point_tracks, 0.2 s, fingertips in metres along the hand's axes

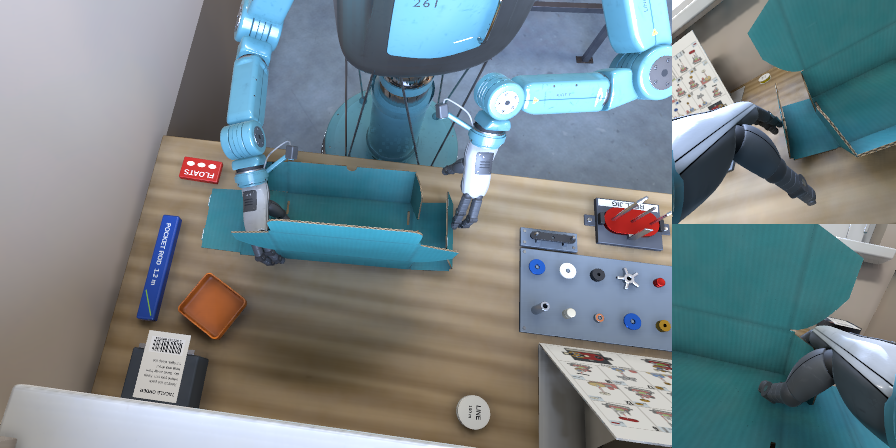R -105 43 994, 46 64 62, -29 76 -58, 44, tips 27 21 123, 20 80 125, 4 79 125. L 233 -55 991, -23 35 91, -10 -94 33, 96, tips 15 11 123, 20 -108 123, 4 -105 126. Base. Camera 969, 0 -33 -94
0: (249.2, 204.8, 0.920)
1: (288.1, 232.1, 1.012)
2: (277.1, 257.0, 0.975)
3 thumb: (0.027, 0.021, 0.123)
4 index: (0.020, 0.080, 0.125)
5 middle: (0.004, 0.079, 0.125)
10: (480.5, 168.9, 0.882)
11: (445.9, 169.6, 1.011)
12: (456.3, 222.6, 0.972)
13 thumb: (0.015, 0.011, 0.123)
14 index: (0.020, -0.108, 0.123)
15 middle: (0.004, -0.105, 0.126)
base: (0.000, 0.000, 0.000)

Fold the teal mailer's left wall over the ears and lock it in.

0: (252.0, 207.0, 0.930)
1: (289.9, 232.7, 1.026)
2: (278.0, 260.2, 0.984)
3 thumb: (0.016, 0.013, 0.124)
4 index: (0.020, 0.078, 0.125)
10: (480.1, 167.6, 0.884)
11: (444.4, 170.1, 1.012)
12: (455.6, 222.5, 0.971)
13 thumb: (0.015, 0.013, 0.123)
14 index: (0.021, -0.105, 0.124)
15 middle: (0.004, -0.106, 0.126)
